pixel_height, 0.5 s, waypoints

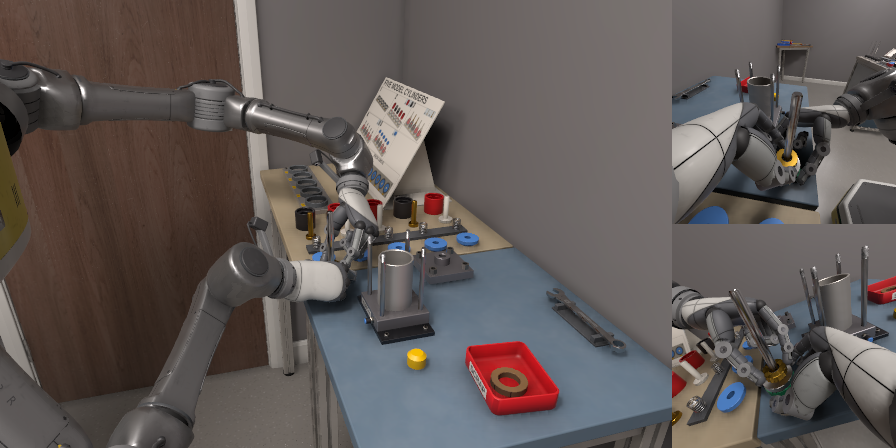R -17 485 810, 13 59 80, 99 0 -16, 26, tips 14 20 134, 17 78 135, 7 48 68, -11 47 60. L -16 451 814, -48 79 -38, -62 1 79, 17, tips 15 -27 134, 16 -73 135, 7 -48 68, -11 -47 60. Base. Camera 500, -1 42 91, 100 2 0

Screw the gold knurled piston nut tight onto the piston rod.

R331278015500500500486t503525494i503474493m500500501r500500500 L332261049500500500502t500501500i500499500m500500500r500501500 B500500500
